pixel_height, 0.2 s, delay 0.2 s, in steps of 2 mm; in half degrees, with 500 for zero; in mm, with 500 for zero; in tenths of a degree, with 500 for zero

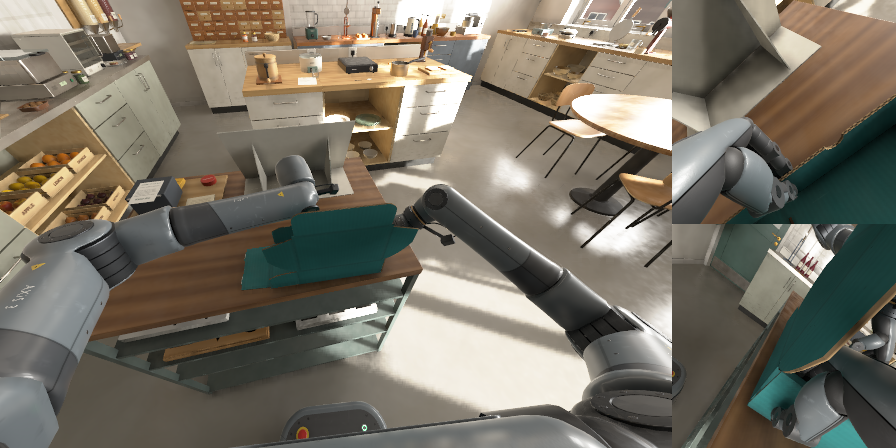R 119 521 370, -14 99 -2, -98 -14 -13, 9, tips 17 36 122, 25 62 123, 6 63 123, -14 65 120. L -84 500 464, 4 96 -29, 16 -29 -94, 0, tips 16 -37 123, 24 -51 124, 6 -51 123, -13 -51 120. Base. Camera 1414, 0 72 69, 100 0 0

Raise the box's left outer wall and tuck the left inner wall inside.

R377255446500500500491t504526489i499485494m500493498r500497500 L307230451498500500501t504475490i499511494m500505498r500502499 B500500500
